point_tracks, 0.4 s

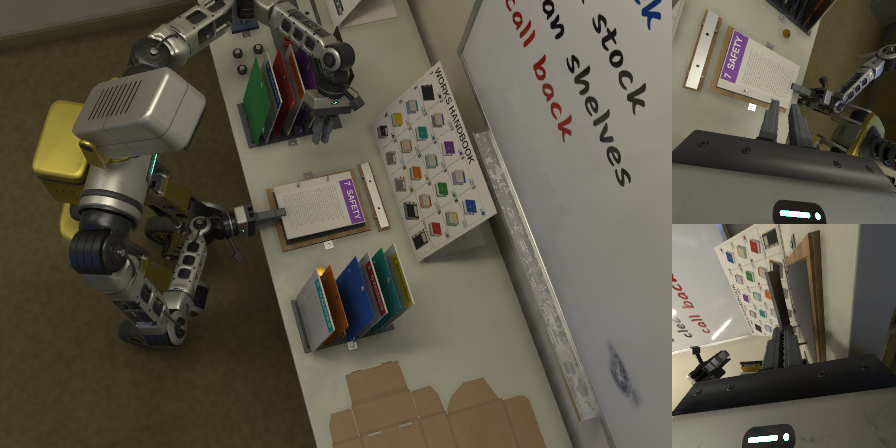R -141 -27 1997, 96 -22 20, -11 36 93, 3. L -38 -207 1864, -20 81 55, -83 15 -54, 15. Base. Camera 1916, 6 -34 -94
0: (234.6, 222.6, 1.973)
1: (280.4, 210.7, 1.986)
2: (280.0, 214.0, 2.008)
10: (329.4, 91.8, 1.798)
11: (313.3, 137.6, 1.854)
12: (325.4, 136.2, 1.873)
base: (0.000, 0.000, 0.000)

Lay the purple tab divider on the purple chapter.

0: (235.2, 225.3, 1.990)
1: (280.6, 213.7, 2.004)
2: (280.2, 216.5, 2.023)
10: (325.2, 51.5, 1.793)
11: (311.4, 100.7, 1.841)
12: (324.9, 101.0, 1.854)
